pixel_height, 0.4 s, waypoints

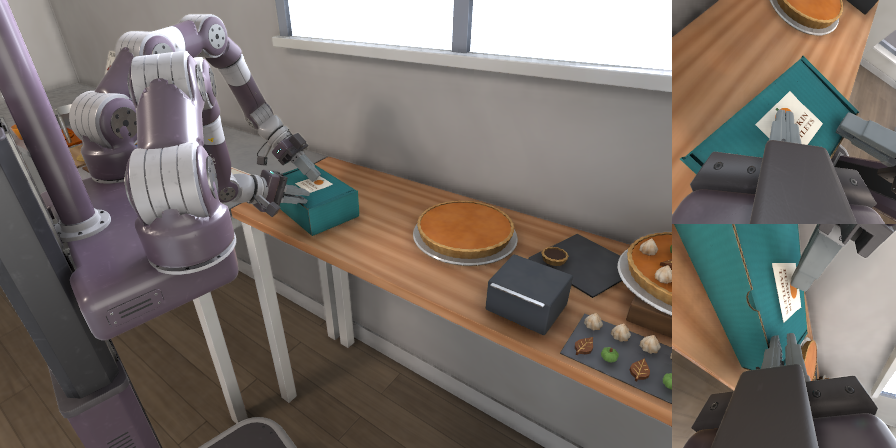R -139 581 1075, 73 46 51, 38 -89 26, 10. L -112 576 1181, 62 69 -37, -39 -14 -91, 0. Base. Camera 675, -5 53 85, 100 9 0

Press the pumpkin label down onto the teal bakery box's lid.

R301197088499500502502 L313181096499501500505 B500500500
